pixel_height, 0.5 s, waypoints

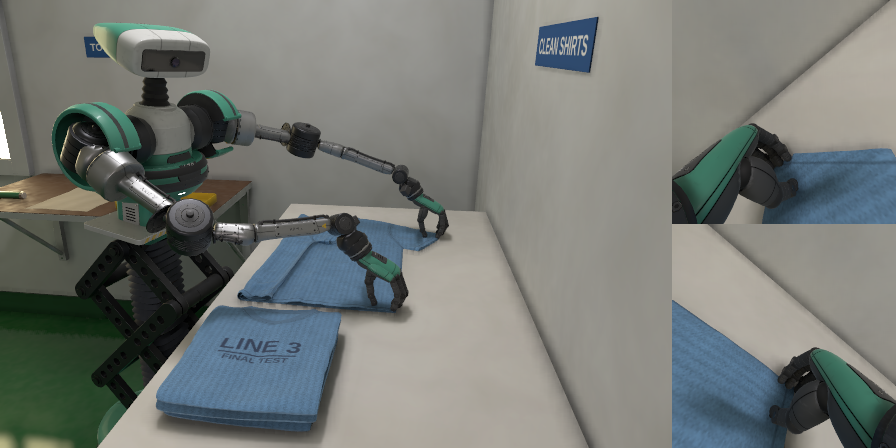R 117 572 1100, 1 100 0, 99 -1 -16, 32, tips 14 23 125, 21 69 125, 4 70 125, -12 69 122, -27 73 110. L 313 572 1569, 3 100 0, -99 3 16, 25, tips 15 -26 124, 22 -66 126, 5 -66 125, -13 -67 122, -28 -69 109. Base. Camera 589, 0 32 95, 100 0 0

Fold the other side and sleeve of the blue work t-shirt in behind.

R381301012500500500482t501510500i500491500m500491500r500489500l500492500 L428235011500500501483t500492500i499512500m499509500r500511500l500509500 B500500500
